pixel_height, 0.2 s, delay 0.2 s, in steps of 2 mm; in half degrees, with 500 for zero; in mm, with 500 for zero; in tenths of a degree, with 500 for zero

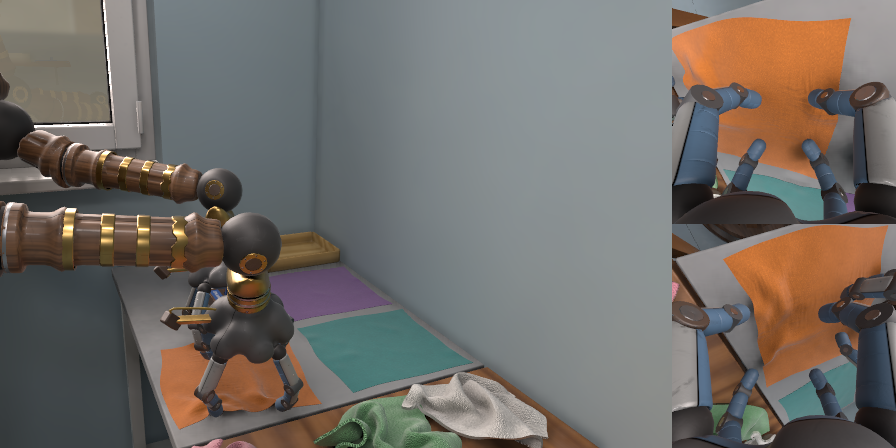R -124 511 810, -7 93 37, 57 -26 78, 120, tips 0 -70 179, 70 0 179, 0 70 179, -70 0 179. L -182 533 953, 8 96 -27, -89 19 42, 87, tips 0 55 178, 52 0 177, 0 -52 178, -52 0 177. Base. Camera 1341, 1 30 96, 100 -3 0

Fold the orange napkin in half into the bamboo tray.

R247376415500500500501t500500500i500500500m500500500r500500500 L227344402502500499487t500493500i494500500m500506500r506500500 B500500500
